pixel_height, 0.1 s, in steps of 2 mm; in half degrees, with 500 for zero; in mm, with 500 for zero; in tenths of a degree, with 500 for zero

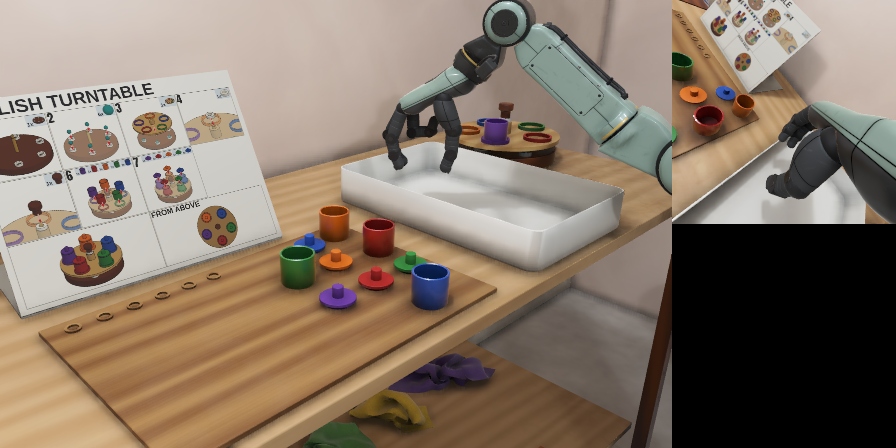R 147 325 1070, 1 100 0, -92 1 40, 61, tips 19 17 149, 30 96 150, 8 96 150, -13 49 80. Base. Camera 1245, 0 38 92, 100 1 0

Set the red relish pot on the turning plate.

R408173455499488501501t500500500i500500500m500500500r500500500 B500500500
